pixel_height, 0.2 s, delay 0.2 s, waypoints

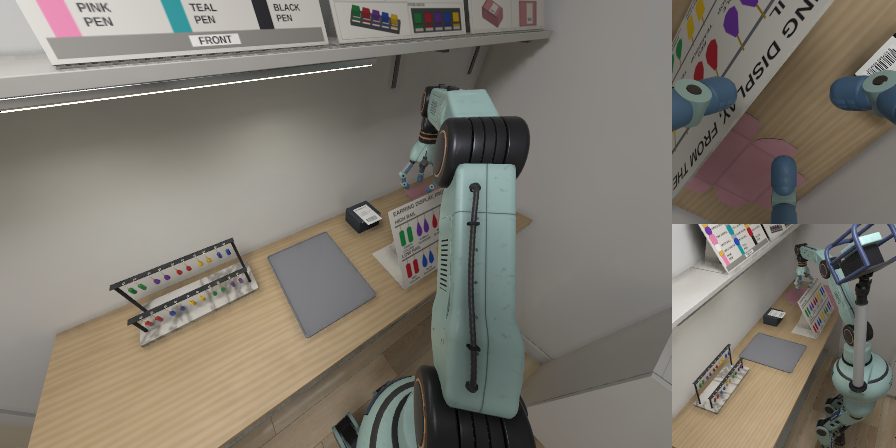R 278 431 632, 3 100 -8, -63 8 78, 61, tips 0 -39 141, 33 19 141, -34 19 141. Base. Camera 739, 0 70 72, 100 0 0

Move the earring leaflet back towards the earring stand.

R432182299509516503499t500499500i500500500m501500500 B500500500
